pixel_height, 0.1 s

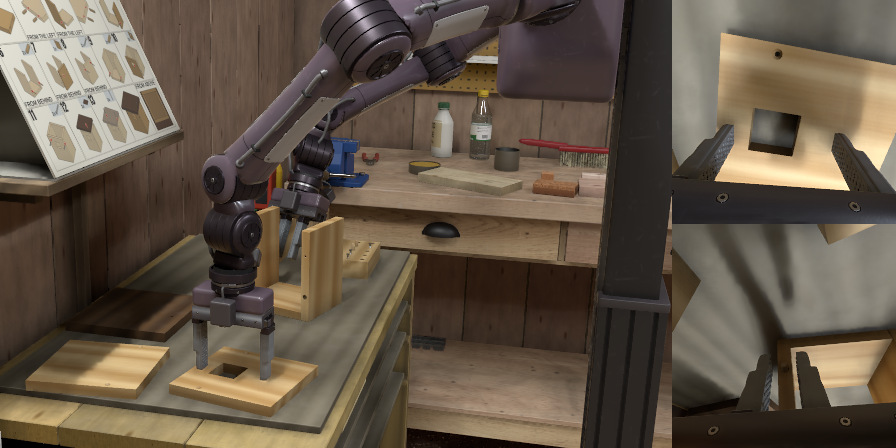R -85 517 1713, -24 88 -40, 86 0 -51, 22. L -139 555 1253, 0 100 0, 95 0 -32, 92. Base. Camera 595, 1 26 97, 100 -2 0

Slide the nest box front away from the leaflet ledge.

R284251078500500500500 L252376031500492500500 B500500500
